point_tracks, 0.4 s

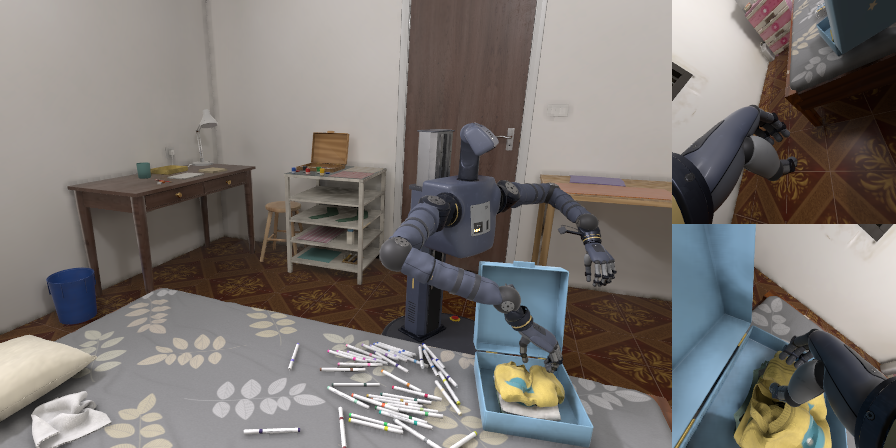R 563 383 1158, 3 92 40, 95 9 -28, 40, tips 15 20 124, 21 75 125, 4 74 125, -12 75 122, -28 77 109. L 939 207 1509, -1 98 19, 2 -19 98, 34, tips 15 -23 124, 21 -71 125, 4 -72 125, -13 -72 122, -28 -74 109. Base. Camera 791, 0 -96 -28
0: (542.7, 324.4, 1.110)
1: (524.0, 357.5, 1.166)
2: (547.3, 361.4, 1.149)
3: (0.015, 0.020, 0.124)
4: (0.021, 0.075, 0.125)
5: (0.004, 0.074, 0.125)
6: (-0.012, 0.075, 0.122)
7: (-0.028, 0.077, 0.109)
10: (596.1, 247.8, 1.486)
11: (587.5, 277.3, 1.535)
12: (596.2, 282.0, 1.483)
13: (0.015, -0.023, 0.124)
14: (0.021, -0.071, 0.125)
15: (0.004, -0.072, 0.125)
16: (-0.013, -0.072, 0.122)
17: (-0.028, -0.074, 0.109)
base: (0.000, 0.000, 0.000)

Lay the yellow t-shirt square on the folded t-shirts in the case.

0: (541.8, 330.3, 1.115)
1: (524.7, 363.3, 1.170)
2: (545.4, 366.8, 1.155)
3: (0.015, 0.023, 0.124)
4: (0.021, 0.073, 0.125)
5: (0.004, 0.072, 0.125)
7: (-0.027, 0.076, 0.109)
